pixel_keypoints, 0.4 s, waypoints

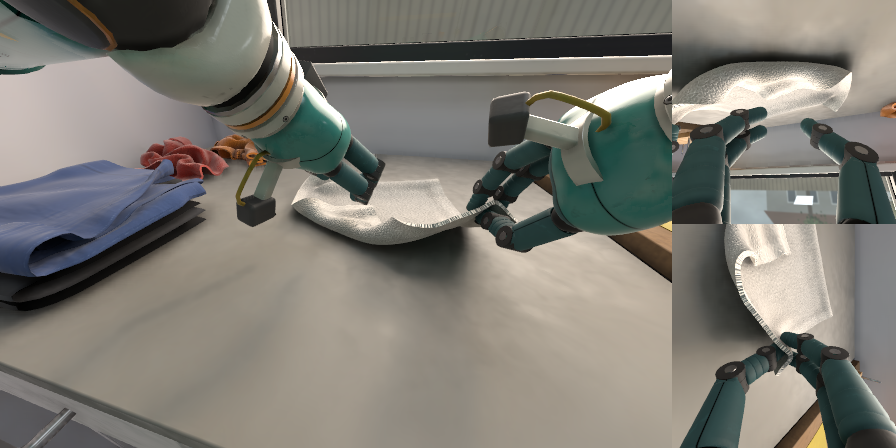R 166 -14 242, -2 22 97, 25 -94 22, 0, tips 0 -6 146, 12 4 147, -12 4 148. L 5 -57 283, 35 17 92, -84 -39 38, 37, tips 0 27 145, 12 -26 146, -12 -27 146. Base. Head 14 32. Camera 977, 0 -85 -52

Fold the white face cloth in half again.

R798394497650494498652468498t500532478i500475485m500472483 L452348499486421496521440502t500499500i500500500m500502500 E500500
